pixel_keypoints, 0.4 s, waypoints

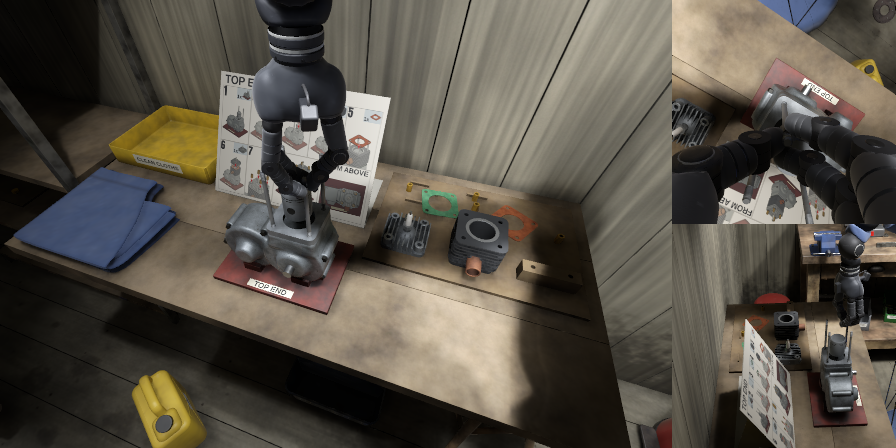R -46 -66 498, -2 69 73, -99 9 -11, 0, tips 0 -9 176, 15 10 178, -15 2 175. Base. Camera 606, 0 -68 -74

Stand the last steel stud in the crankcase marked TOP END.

R466318490478436481465428505t500515493i500482491m500493496 B500500500
